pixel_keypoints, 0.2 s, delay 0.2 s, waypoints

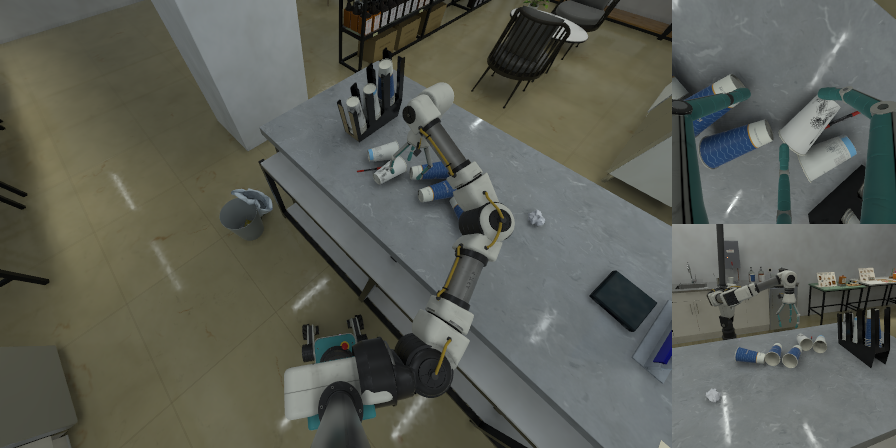R 284 -220 897, 1 45 89, -67 -66 34, 100, tips 0 -56 199, 49 29 199, -49 28 199. Base. Head -9 63. Camera 1764, -1 -45 -89

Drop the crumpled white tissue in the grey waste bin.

R579383500582431499557403502i500500500m500500500 B483486492 E500499
